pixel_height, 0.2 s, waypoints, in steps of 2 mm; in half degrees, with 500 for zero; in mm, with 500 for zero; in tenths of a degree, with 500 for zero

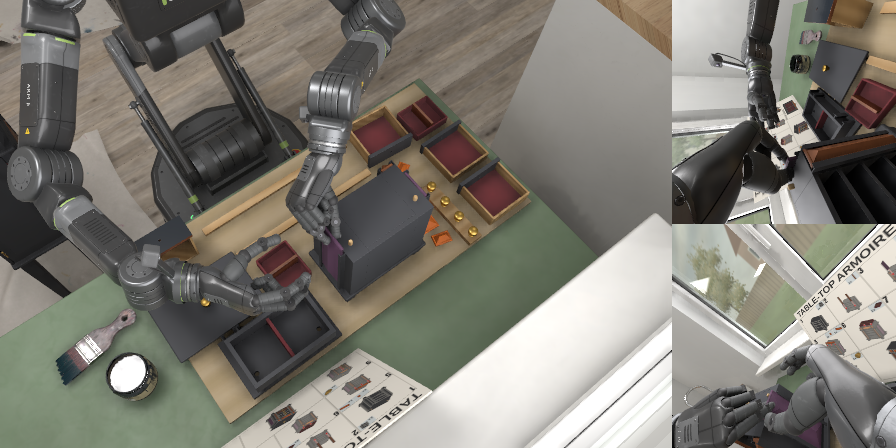R -67 863 345, 81 3 59, 59 0 -81, 66, tips 15 6 124, 24 87 125, 6 87 126, -10 41 66, -22 39 59. L -3 887 401, 42 71 -57, 80 0 60, 0, tips 14 -37 124, 16 -55 126, 6 -45 62, -10 -43 56, -22 -41 51. Base. Camera 1887, 1 90 43, 100 -1 0

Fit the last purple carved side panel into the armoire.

R287260511499500499499t500499500i500500500m500500500r500500500l500500499 L328234499501500501500t502492498i501509497m500501501r500501500l501501501 B500500500
